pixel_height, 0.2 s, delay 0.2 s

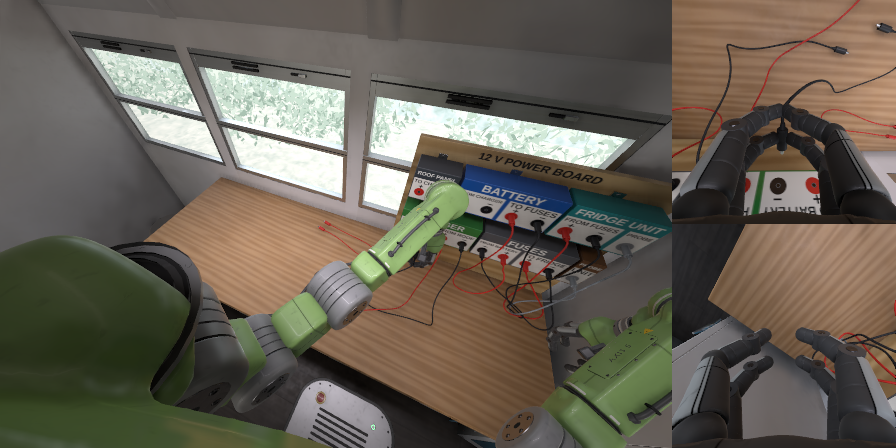R 537 602 114, 0 100 0, -28 0 96, 26, tips 19 -21 147, 18 21 147, -18 21 147, -18 -21 146. L 239 605 375, 0 100 3, -91 -1 42, 0, tips 19 3 146, 18 -6 147, -18 -13 145, -18 9 145. Base. Camera 824, 0 76 65, 100 0 0

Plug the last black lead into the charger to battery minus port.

R568354222500500500501i500500500m500500500r500500500 L419248216500497498500t500461466i500553446m500552455r500450453 B500500500
